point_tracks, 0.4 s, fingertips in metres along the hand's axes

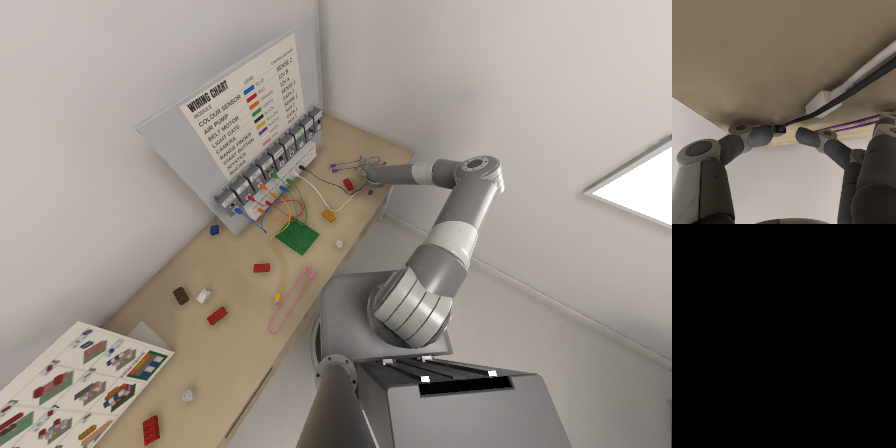R 235 -263 1175, 25 -24 94, -87 -48 11, 27, tips 0 -26 158, 30 123 159, 0 25 160, -30 125 157. Base. Head -4 62. Camera 925, 0 -47 -88
0: (378.1, 173.6, 1.063)
1: (383.8, 174.9, 1.173)
2: (375.7, 170.8, 1.178)
3 thumb: (0.000, -0.026, 0.158)
4 index: (0.030, 0.123, 0.159)
5 middle: (0.000, 0.025, 0.160)
6 ring: (-0.030, 0.125, 0.157)
base: (0.000, 0.000, 0.000)
head: (-0.070, 1.081)

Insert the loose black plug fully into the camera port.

0: (378.3, 173.8, 1.069)
1: (383.8, 174.9, 1.179)
2: (376.0, 171.0, 1.184)
3 thumb: (0.000, -0.025, 0.158)
4 index: (0.030, 0.125, 0.157)
5 middle: (0.000, 0.023, 0.160)
head: (-0.068, 1.081)
